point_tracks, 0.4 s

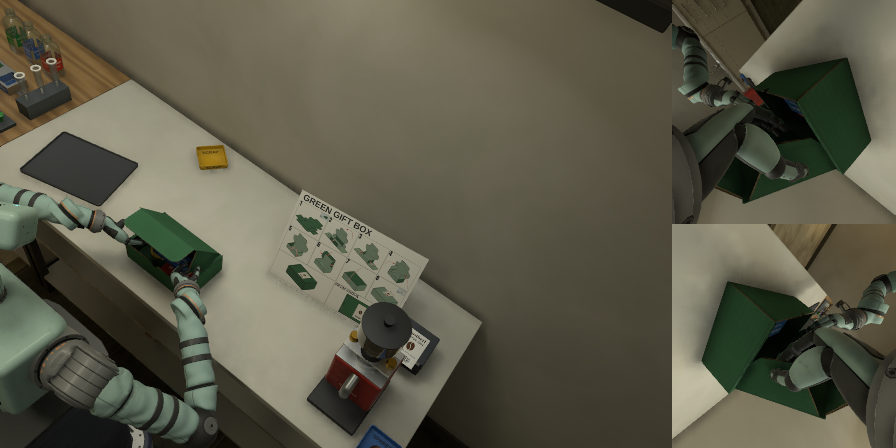R -401 125 1544, 34 -44 83, -94 -23 26, 0, tips 14 32 103, 18 44 105, 4 42 103. L -567 12 1594, 60 -26 76, -57 -80 18, 53, tips 13 -6 104, 17 -72 106, 4 -72 105. Base. Camera 2316, 19 -61 -77
0: (168.4, 289.6, 1.444)
1: (196.7, 267.8, 1.541)
2: (190.6, 266.0, 1.546)
3: (0.014, 0.032, 0.103)
4: (0.018, 0.044, 0.105)
5: (0.004, 0.042, 0.103)
10: (103.6, 238.6, 1.503)
11: (135.2, 217.3, 1.600)
12: (147.7, 237.2, 1.587)
13: (0.013, -0.006, 0.104)
14: (0.017, -0.072, 0.106)
15: (0.004, -0.072, 0.105)
base: (0.000, 0.000, 0.000)

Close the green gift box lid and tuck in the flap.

0: (168.4, 289.5, 1.444)
1: (196.7, 267.8, 1.542)
2: (190.6, 266.0, 1.547)
3: (0.009, 0.043, 0.099)
4: (0.017, 0.031, 0.100)
10: (97.3, 241.8, 1.489)
11: (129.6, 220.3, 1.587)
12: (142.2, 240.4, 1.573)
